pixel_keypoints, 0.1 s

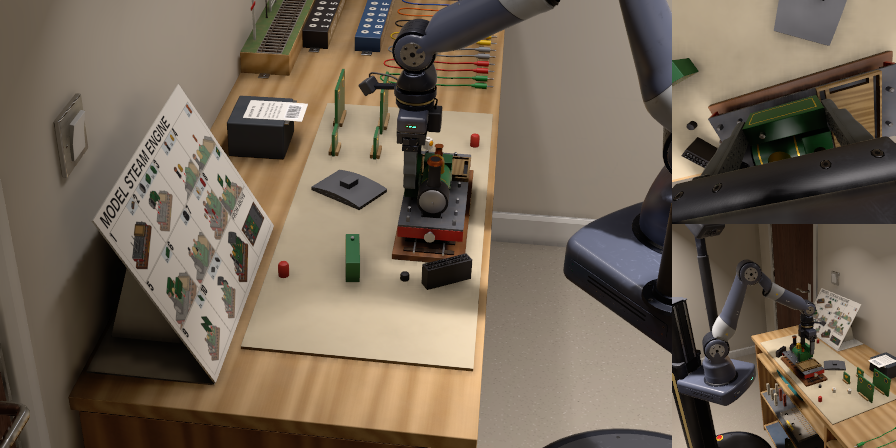R 130 -96 1908, 0 84 54, 16 -53 83, 85. Base. Camera 1904, 0 -84 -54

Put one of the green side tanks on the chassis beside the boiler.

R577321501572436503577395499 B500500500
